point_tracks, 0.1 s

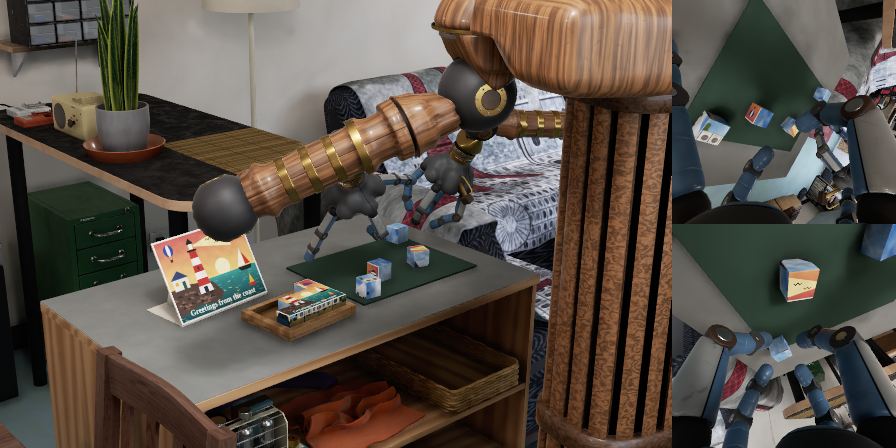R 211 -25 2364, -42 72 55, -79 -59 16, 51, tips 0 -35 179, 35 0 178, 0 35 179, -35 0 178. L 58 -5 2168, 15 51 85, -60 -64 49, 46, tips 0 33 163, 146 0 158, 0 -33 163, -146 0 157. Base. Camera 857, 0 -95 -33
0: (445.8, 175.7, 2.298)
1: (433.7, 221.2, 2.359)
2: (410.2, 204.2, 2.370)
3: (0.000, -0.035, 0.179)
4: (0.035, 0.000, 0.178)
5: (0.000, 0.035, 0.179)
6: (-0.035, 0.000, 0.178)
10: (353.7, 192.0, 2.067)
11: (352.1, 211.4, 2.185)
12: (370.4, 230.3, 2.152)
13: (0.000, 0.033, 0.163)
14: (0.146, 0.000, 0.158)
15: (0.000, -0.033, 0.163)
16: (-0.146, 0.000, 0.157)
base: (0.000, 0.000, 0.000)

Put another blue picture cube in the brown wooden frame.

0: (449.4, 168.9, 2.351)
1: (431.7, 216.4, 2.383)
2: (413.5, 198.1, 2.417)
4: (0.034, 0.000, 0.178)
6: (-0.035, 0.000, 0.179)
10: (361.0, 190.3, 2.094)
11: (363.1, 210.9, 2.210)
12: (380.8, 229.0, 2.173)
